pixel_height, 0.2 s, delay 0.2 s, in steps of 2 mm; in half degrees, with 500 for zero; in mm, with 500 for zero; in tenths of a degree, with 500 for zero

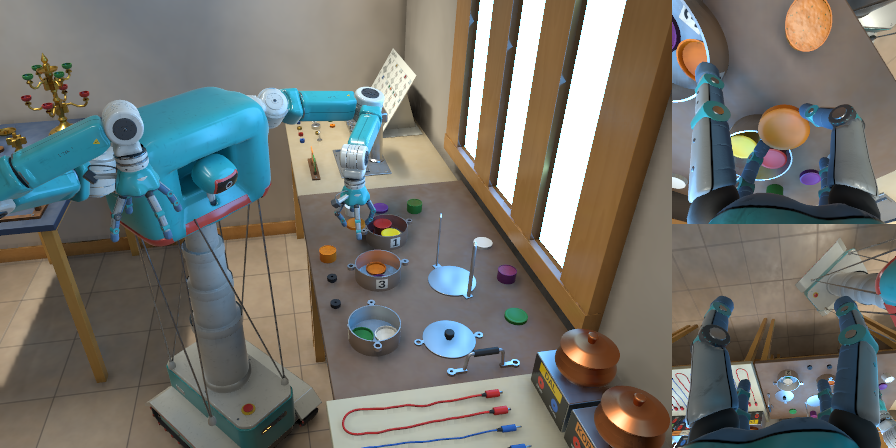R -400 599 963, 0 100 0, 67 0 74, 126, tips 0 -73 123, 72 0 123, 0 72 123, -72 0 123. L 33 892 1402, 1 100 0, -100 1 -9, 50, tips 0 31 123, 84 0 118, 0 -33 123, -76 0 122. Base. Camera 1761, -1 54 84, 100 3 0

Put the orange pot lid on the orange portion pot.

R147220581 L331236427500523501485t500486495i501500500m500521493r500500500 B500500500
